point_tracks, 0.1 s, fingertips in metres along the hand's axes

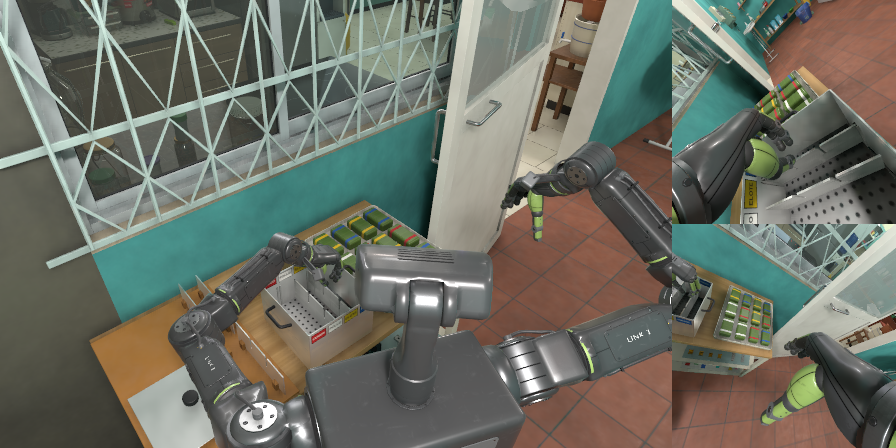R 402 -10 1034, 1 78 62, -28 -60 75, 96, tips 15 -12 123, 21 106 124, 4 106 125, -13 107 122, -28 104 102. L -17 152 1308, 7 71 70, -77 49 -42, 12, tips 15 -33 124, 24 -60 125, 7 -60 125, -10 -41 64, -22 -39 58. Base. Camera 1089, -1 -78 -62
0: (534.6, 171.1, 0.960)
1: (536.5, 234.7, 0.991)
2: (505.9, 203.2, 1.078)
3 thumb: (0.015, -0.012, 0.123)
4 index: (0.021, 0.106, 0.124)
5 middle: (0.004, 0.106, 0.125)
6 ring: (-0.013, 0.107, 0.122)
7 little: (-0.028, 0.104, 0.102)
10: (324.8, 249.0, 1.224)
11: (324.2, 281.6, 1.301)
12: (333.2, 275.4, 1.314)
13 thumb: (0.015, -0.033, 0.124)
14 index: (0.024, -0.060, 0.125)
15 middle: (0.007, -0.060, 0.125)
16 ring: (-0.010, -0.041, 0.064)
17 little: (-0.022, -0.039, 0.058)
base: (0.000, 0.000, 0.000)

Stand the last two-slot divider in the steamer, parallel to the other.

0: (534.5, 171.1, 0.960)
1: (536.4, 234.7, 0.991)
2: (505.8, 203.1, 1.078)
10: (316.7, 245.8, 1.193)
11: (316.0, 279.8, 1.270)
12: (326.5, 272.6, 1.284)
13 thumb: (0.015, -0.030, 0.124)
14 index: (0.024, -0.063, 0.125)
15 middle: (0.006, -0.063, 0.125)
16 ring: (-0.010, -0.041, 0.065)
17 little: (-0.021, -0.039, 0.059)
